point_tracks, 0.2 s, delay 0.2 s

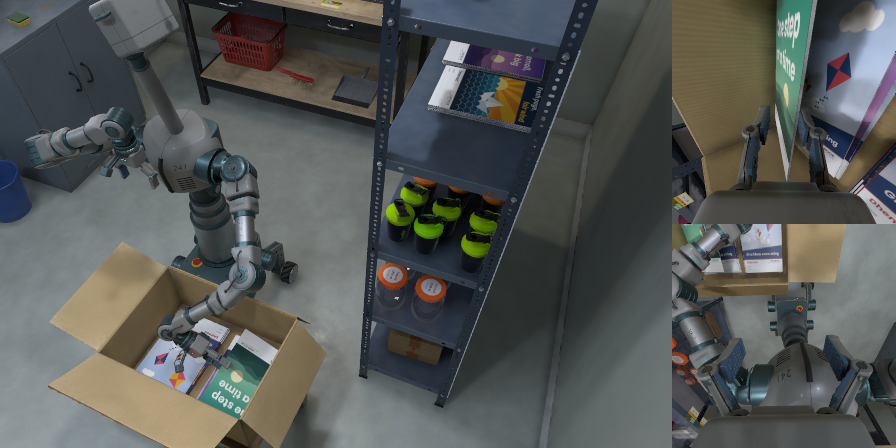R -579 -125 1568, 0 65 76, -92 -30 26, 96. L -376 472 1768, 75 62 24, -54 37 75, 35. Base. Camera 2219, 0 -65 -76
0: (127.6, 150.1, 1.477)
1: (156.0, 186.3, 1.553)
2: (124.0, 175.2, 1.583)
10: (193.4, 343.8, 1.740)
11: (219.4, 365.4, 1.789)
12: (225.7, 362.6, 1.747)
base: (0.000, 0.000, 0.000)

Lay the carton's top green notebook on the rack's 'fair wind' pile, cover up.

0: (127.6, 150.2, 1.477)
1: (156.0, 186.3, 1.553)
2: (124.0, 175.3, 1.583)
10: (197.2, 344.2, 1.728)
11: (223.9, 365.8, 1.775)
12: (230.0, 362.8, 1.733)
